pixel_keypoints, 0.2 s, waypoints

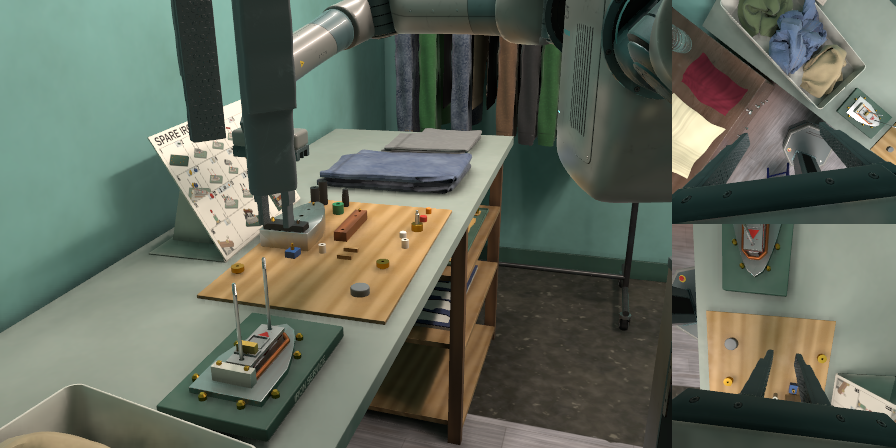R -109 -10 1220, 4 94 35, -91 -11 40, 39. L -62 -50 408, 4 93 36, -41 -31 86, 128. Base. Camera 565, -4 -93 -35

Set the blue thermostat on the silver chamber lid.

R443398569460489567434484567 L377101500 B500500500
